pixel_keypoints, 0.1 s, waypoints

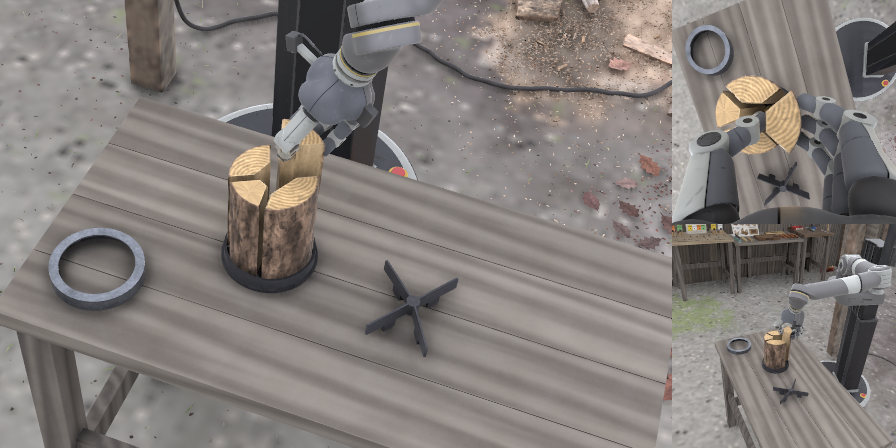R -51 -127 1621, -41 47 78, 61 -49 62, 41, tips 0 -33 175, 30 25 178, 0 32 178, -30 27 178. Camera 1369, 8 -65 -75

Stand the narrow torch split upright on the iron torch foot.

R491315501448394503469373498t500528490i500484495m500484496r500485495
